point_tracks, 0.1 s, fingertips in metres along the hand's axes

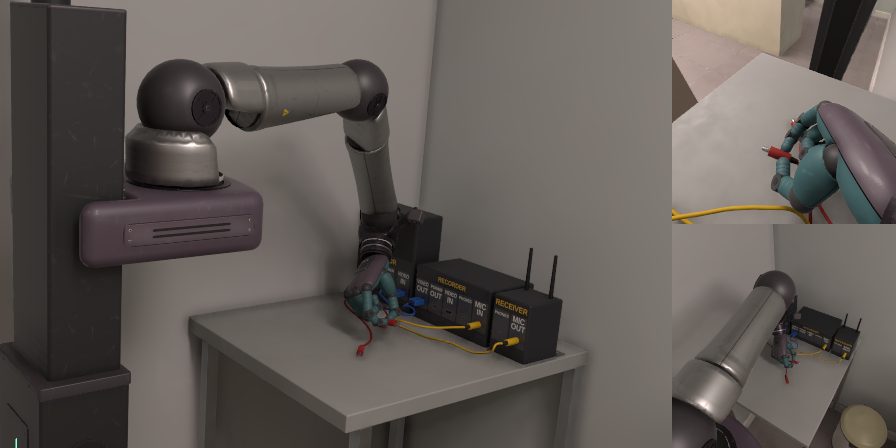R 93 185 1570, 35 93 -12, -66 15 -73, 1, tips 17 35 106, 19 55 109, 6 45 62, -10 43 56, -22 42 50. Base. Camera 556, 7 -97 -22
0: (363.1, 263.5, 1.585)
1: (390.3, 324.3, 1.578)
2: (383.2, 327.1, 1.563)
3 thumb: (0.017, 0.035, 0.106)
4 index: (0.019, 0.055, 0.109)
5 middle: (0.006, 0.045, 0.062)
6 ring: (-0.010, 0.043, 0.056)
7 little: (-0.022, 0.042, 0.050)
base: (0.000, 0.000, 0.000)

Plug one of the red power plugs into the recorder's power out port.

0: (359.4, 261.3, 1.586)
1: (393.4, 317.9, 1.589)
2: (388.2, 321.5, 1.572)
3 thumb: (0.018, 0.041, 0.103)
4 index: (0.019, 0.048, 0.104)
6 ring: (-0.011, 0.042, 0.056)
7 little: (-0.022, 0.042, 0.051)
